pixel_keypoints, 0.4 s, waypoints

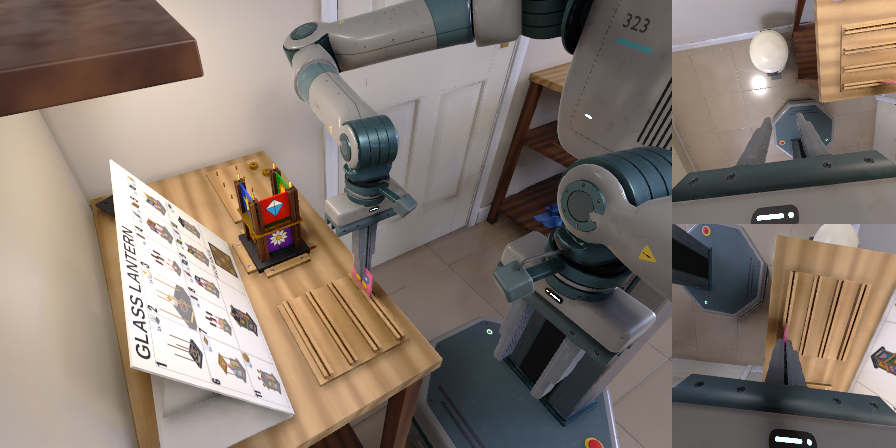R 49 77 751, 1 75 66, -87 33 -37, 2. L 227 173 485, 1 75 66, -50 -57 65, 46. Base. Camera 630, -1 -75 -66

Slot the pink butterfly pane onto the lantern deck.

R529459464529536467522541469 L720620500 B500500500
